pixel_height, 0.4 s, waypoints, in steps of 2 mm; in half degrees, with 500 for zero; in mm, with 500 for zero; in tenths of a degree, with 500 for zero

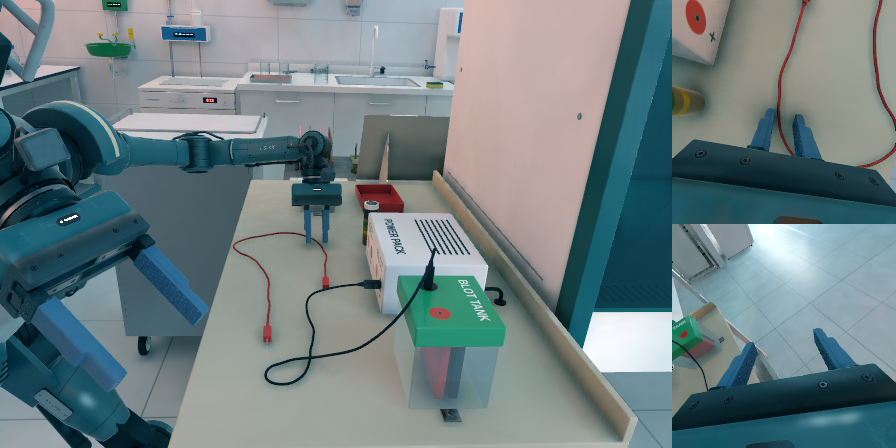R -133 237 323, 73 60 -33, -42 0 -91, 79. L -26 476 1032, 5 90 -42, -99 0 -11, 26. Base. Camera 1344, 1 39 92, 100 -4 0

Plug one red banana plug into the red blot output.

L319227457494504500512 B500500500
